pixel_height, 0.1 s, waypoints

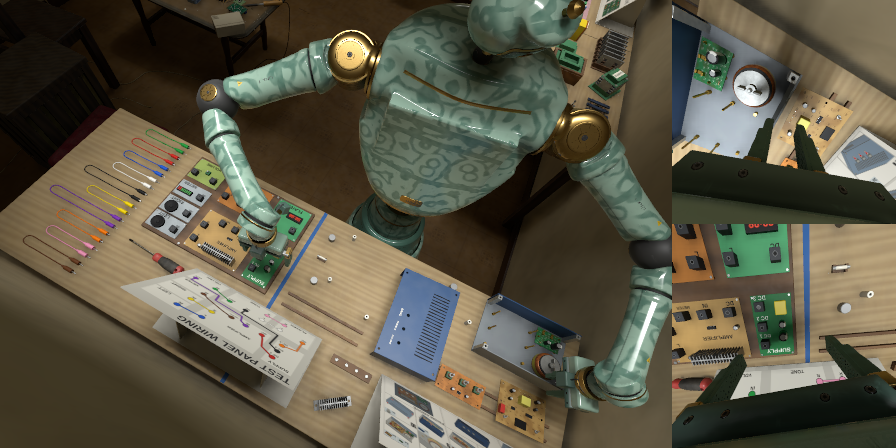R -97 904 350, 1 100 0, 94 -1 -33, 110. L 643 931 34, -2 100 1, -23 1 -97, 29. Base. Camera 1034, 9 89 44, 100 -10 0

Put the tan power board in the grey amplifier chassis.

R266253130499500500500 L535400068499517499500 B500500500
